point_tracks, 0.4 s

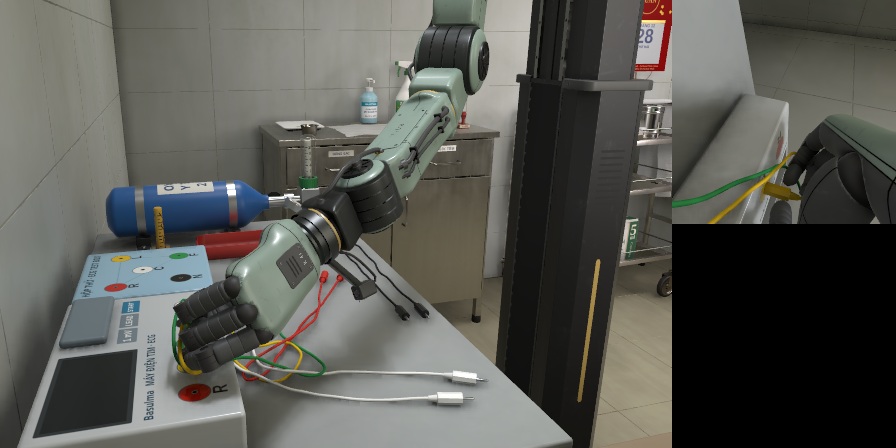R -156 126 607, -87 47 15, -2 28 -96, 9, tips 23 36 129, 23 77 131, 8 52 90, -14 48 80. Base. Camera 385, 0 -96 -29
0: (283.3, 292.6, 0.589)
1: (187.2, 338.3, 0.621)
2: (179.5, 351.8, 0.593)
3: (0.023, 0.036, 0.129)
4: (0.023, 0.077, 0.131)
5: (0.008, 0.052, 0.090)
6: (-0.014, 0.048, 0.080)
base: (0.000, 0.000, 0.000)

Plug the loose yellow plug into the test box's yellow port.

0: (304.1, 277.4, 0.584)
1: (206.1, 324.0, 0.616)
2: (199.2, 337.0, 0.588)
